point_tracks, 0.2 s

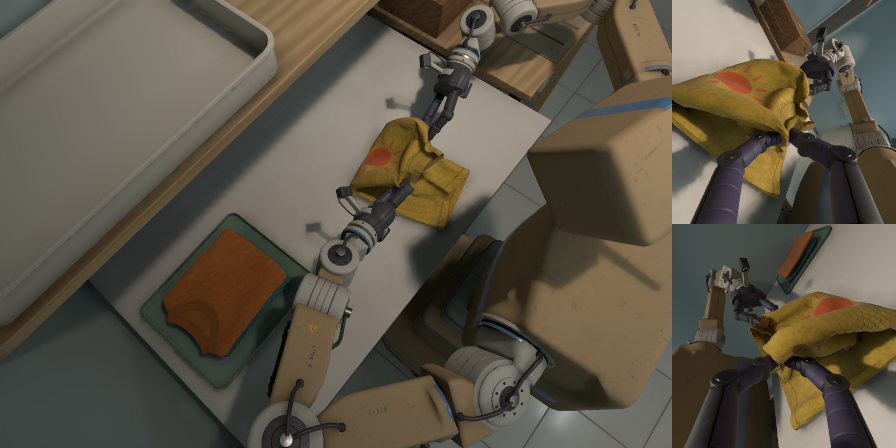R 190 -185 833, -42 91 5, -23 -17 96, 0, tips 0 -11 144, 0 7 143. L 129 -76 796, 54 -62 57, 52 -28 -81, 1, tips 0 10 144, 0 -8 143. Base. Camera 826, -6 -35 -93
0: (452.2, 80.1, 0.827)
1: (429.1, 133.5, 0.823)
2: (424.7, 133.9, 0.843)
3: (0.000, -0.011, 0.144)
4: (0.000, 0.007, 0.143)
10: (370.3, 221.7, 0.728)
11: (403.8, 182.5, 0.788)
12: (396.8, 186.4, 0.805)
13: (0.000, 0.010, 0.144)
14: (0.000, -0.008, 0.143)
base: (0.000, 0.000, 0.000)

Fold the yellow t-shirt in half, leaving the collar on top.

0: (453.9, 84.6, 0.836)
1: (433.5, 138.2, 0.832)
2: (428.2, 138.3, 0.851)
3: (0.000, 0.018, 0.126)
4: (0.000, -0.031, 0.115)
10: (374.3, 225.9, 0.737)
11: (408.1, 187.8, 0.797)
12: (401.0, 190.5, 0.813)
13: (0.000, -0.018, 0.126)
14: (0.000, 0.030, 0.115)
